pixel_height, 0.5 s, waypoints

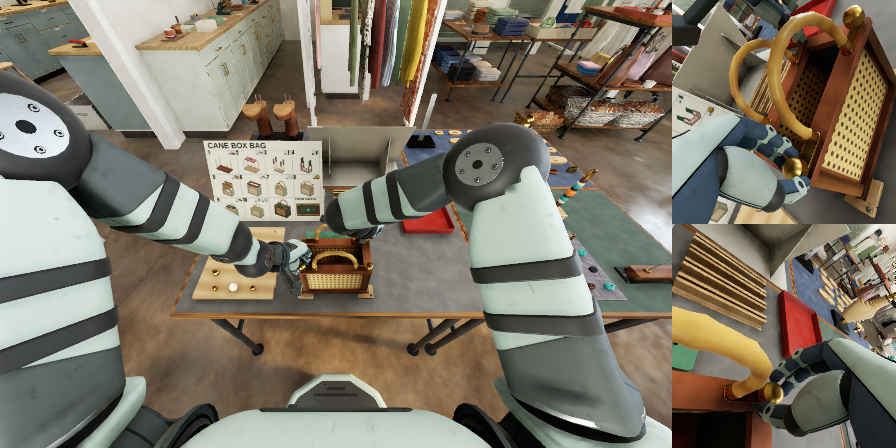R 89 531 384, 1 100 -1, 59 0 81, 18, tips 12 25 104, 20 57 105, 4 53 105, -9 35 48. L -95 533 292, 0 100 0, -45 0 -89, 17, tips 14 -26 104, 20 -56 105, 5 -55 105, -8 -36 47. Base. Head 0 50. Camera 680, 0 77 64, 100 0 0

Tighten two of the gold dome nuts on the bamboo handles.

R366237148499404502503t500499500i500500500m500503499r500500499 L300265148500403500502t500501499i499499500m500499500r500500500 B500500500 E501500
